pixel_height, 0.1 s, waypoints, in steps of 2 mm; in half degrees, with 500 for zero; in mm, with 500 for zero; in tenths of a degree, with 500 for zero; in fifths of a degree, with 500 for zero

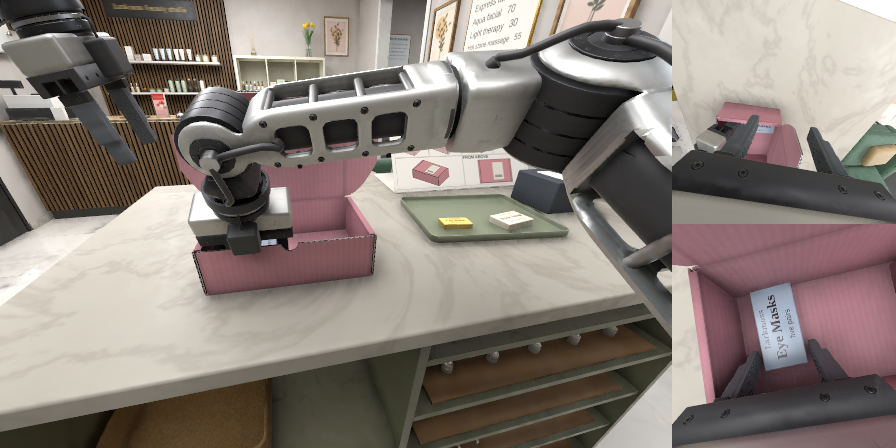R -120 221 324, -9 91 41, 98 0 20, 66. L -277 60 364, 17 96 21, -20 -18 96, 68. Base. Head -12 27. Camera 1121, 0 45 89, 100 0 0

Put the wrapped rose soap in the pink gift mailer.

R254249459500500500500 L134143530500501500500 B499500500 E502501
